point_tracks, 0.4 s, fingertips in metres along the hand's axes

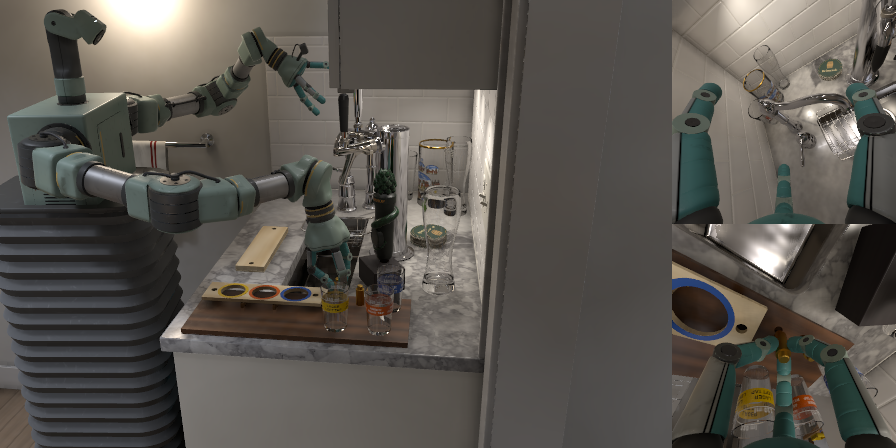R 5 124 1363, 23 92 32, 96 -16 -22, 13, tips 0 -16 146, 11 6 146, -13 8 146. L -27 -365 1798, 82 57 8, -16 37 -92, 142, tips 0 82 147, 71 -41 147, -71 -41 147. Base. Camera 678, -2 -93 -37
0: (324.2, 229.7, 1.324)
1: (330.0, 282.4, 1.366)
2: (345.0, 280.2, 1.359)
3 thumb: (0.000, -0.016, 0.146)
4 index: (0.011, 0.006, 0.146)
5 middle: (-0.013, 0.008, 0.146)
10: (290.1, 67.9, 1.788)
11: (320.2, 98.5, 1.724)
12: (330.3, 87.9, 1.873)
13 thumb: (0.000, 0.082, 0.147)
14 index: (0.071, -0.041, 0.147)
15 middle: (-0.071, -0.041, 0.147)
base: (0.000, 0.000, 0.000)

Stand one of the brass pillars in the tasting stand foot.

0: (323.7, 217.9, 1.315)
1: (332.5, 270.9, 1.356)
2: (341.7, 269.5, 1.352)
3 thumb: (0.000, -0.007, 0.142)
4 index: (0.000, 0.000, 0.140)
5 middle: (-0.003, 0.001, 0.140)
10: (290.0, 67.9, 1.789)
11: (320.1, 98.4, 1.724)
12: (330.2, 87.9, 1.873)
